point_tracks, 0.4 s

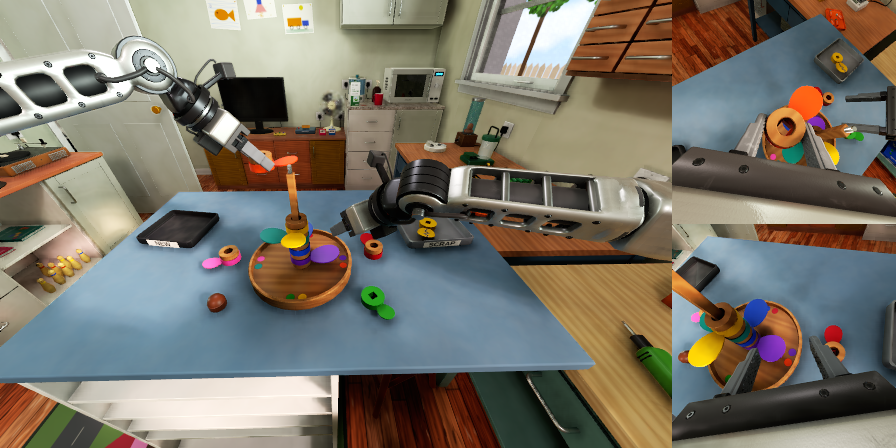R 31 1 482, -40 23 89, 82 -33 46, 68. L -158 -133 468, 48 37 80, 66 44 -60, 49. Base. Head 8 36. Camera 428, 0 -81 -59
0: (382.6, 207.2, 0.376)
1: (332.6, 230.5, 0.462)
2: (365.2, 216.8, 0.503)
10: (205.3, 116.0, 0.372)
11: (267.2, 163.8, 0.447)
12: (252.0, 154.8, 0.488)
base: (0.000, 0.000, 0.000)
head: (0.140, 0.630)

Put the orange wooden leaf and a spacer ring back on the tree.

0: (422.1, 217.8, 0.421)
1: (370.3, 242.9, 0.500)
2: (394.8, 227.3, 0.546)
10: (213.3, 85.6, 0.323)
11: (281.0, 146.5, 0.391)
12: (267.7, 138.3, 0.433)
